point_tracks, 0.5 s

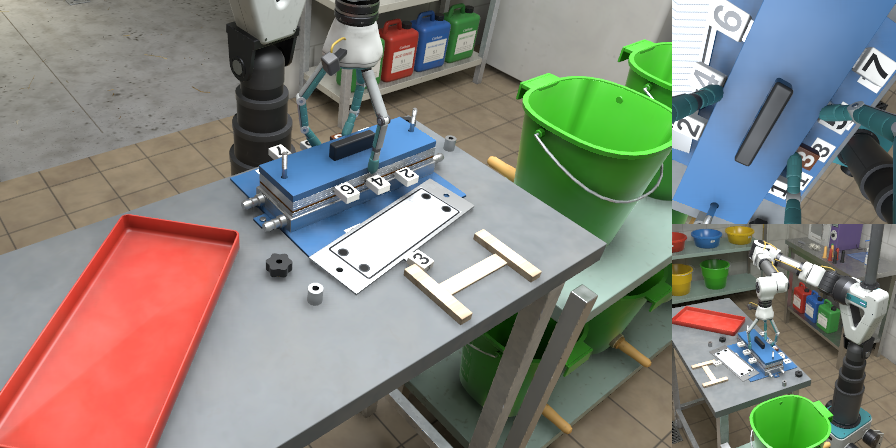R 13 -124 967, -7 77 64, -60 -55 59, 85, tips 0 -70 198, 32 26 199, -24 26 198. Base. Camera 587, 7 -77 -63
0: (349.6, 73.6, 0.890)
1: (363.8, 160.2, 0.936)
2: (323.5, 128.7, 0.998)
3: (0.000, -0.070, 0.198)
4: (0.032, 0.026, 0.199)
5: (-0.024, 0.026, 0.198)
base: (0.000, 0.000, 0.000)

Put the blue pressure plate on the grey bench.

0: (350.0, 68.7, 0.887)
1: (361.7, 153.6, 0.936)
2: (326.8, 127.2, 0.989)
3: (0.000, -0.023, 0.194)
4: (0.029, -0.007, 0.193)
5: (-0.020, -0.013, 0.191)
